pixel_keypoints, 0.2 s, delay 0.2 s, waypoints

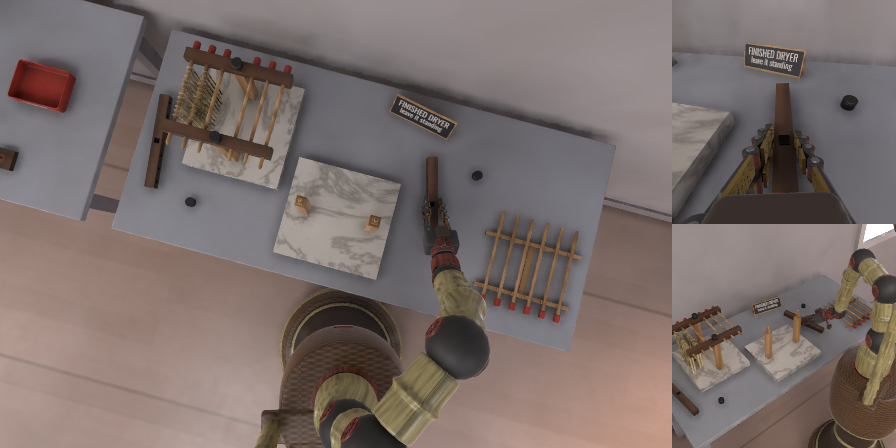R 295 -59 1391, 0 -74 67, 100 1 0, 30. Base. Camera 1412, 0 -7 -100

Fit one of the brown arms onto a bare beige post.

R603513474591468476605468476 B500499500
